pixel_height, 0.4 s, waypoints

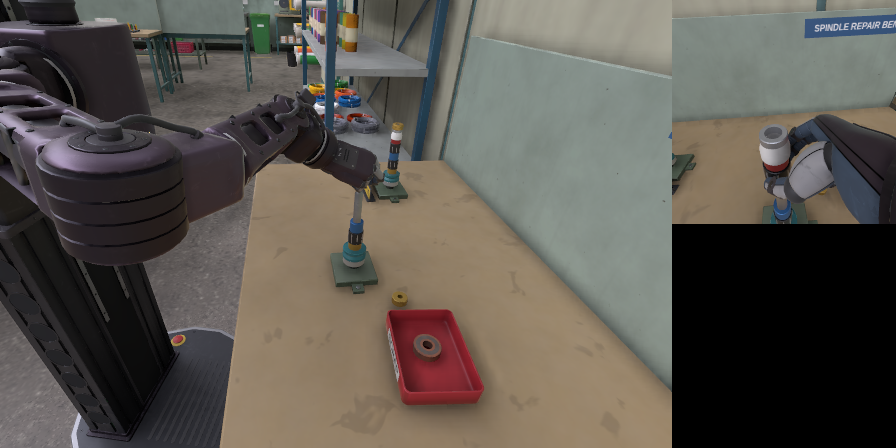R 54 274 580, 17 74 65, 97 1 -26, 24, tips 13 20 104, 20 57 106, 6 57 105, -9 36 47, -18 35 43. Camera 506, 2 55 84, 100 -3 0

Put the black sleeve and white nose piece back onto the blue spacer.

R359186210500500500485t501513497i499492498m500495499r500500500l500500500
